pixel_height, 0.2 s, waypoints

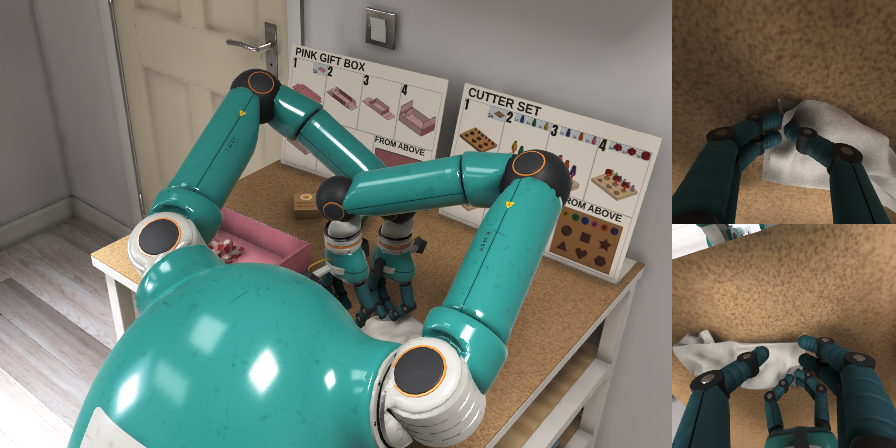R 27 817 1029, 9 99 7, -63 0 78, 32, tips 0 -25 145, 12 24 146, -12 24 147. L 103 882 1110, -1 100 0, 66 0 -75, 1, tips 0 8 142, 12 -10 145, -12 -9 144. Base. Camera 897, 0 53 85, 100 0 0

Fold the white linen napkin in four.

R350311079500500500501t500500500i500500500m500500500 L390313012500500500508t500505503i500498501m500497502 B500500500
